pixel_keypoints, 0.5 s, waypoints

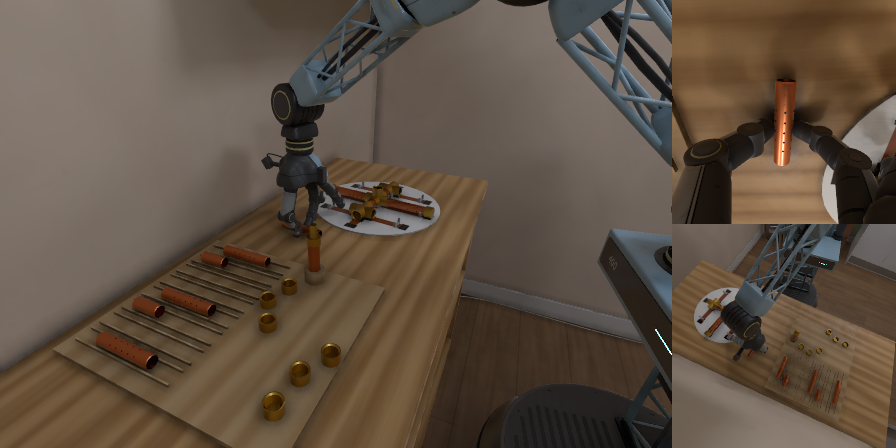R -79 1 880, -1 88 47, 53 -39 75, 18, tips 0 -22 176, 30 124 157, 0 19 179, -30 124 157. Base. Camera 437, 1 -88 -47

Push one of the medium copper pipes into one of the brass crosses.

R465422499464496507470490492t500510496i500488509m500484494r500487510 B500500500
